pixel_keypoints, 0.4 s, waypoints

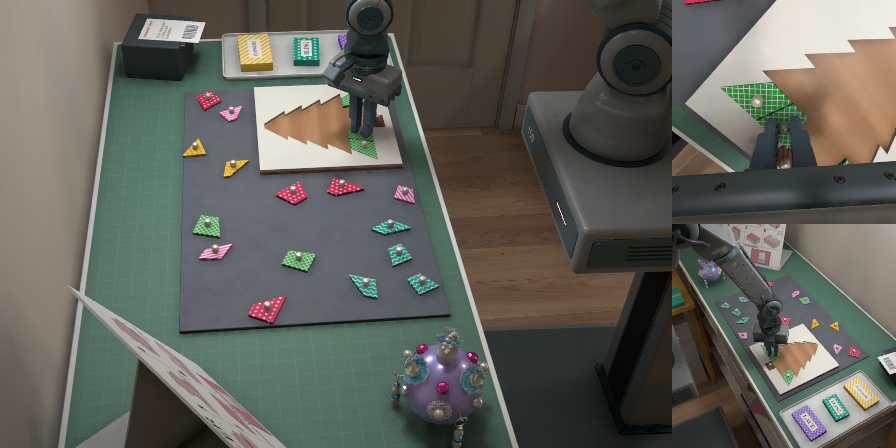R 43 -161 1510, -3 74 67, -85 -37 37, 12. Camera 924, 3 -74 -67

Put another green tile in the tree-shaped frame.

R528258497535356496515344498
